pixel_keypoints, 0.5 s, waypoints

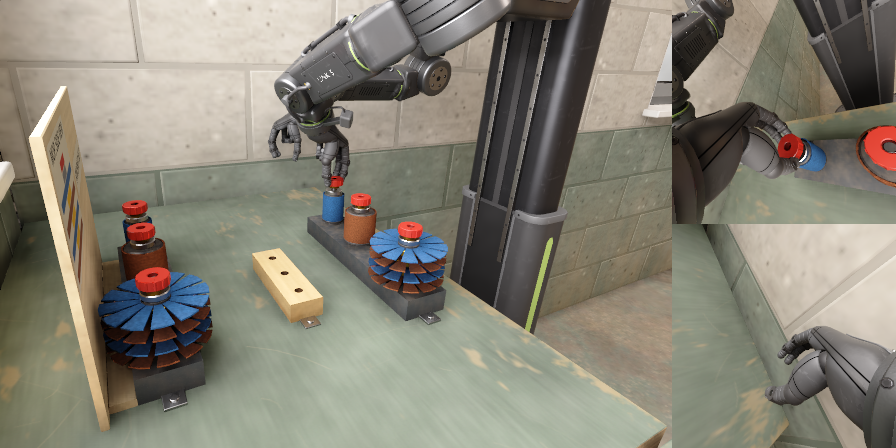R -122 -168 1018, -6 91 40, -87 -25 43, 41, tips 12 12 104, 20 66 105, 5 66 105, -8 34 56, -18 33 50. L -5 -87 806, -4 92 38, -46 32 -83, 26, tips 12 -20 104, 20 -60 106, 5 -58 105, -8 -35 48, -18 -34 43. Base. Camera 358, 4 -92 -39

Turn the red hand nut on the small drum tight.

R450320499458399501440392498t500500500i500500500m500500500r500500500l500499500 L500335498490430523506431475t502484496i499511497m500508497r499499499l500499499 B500500500
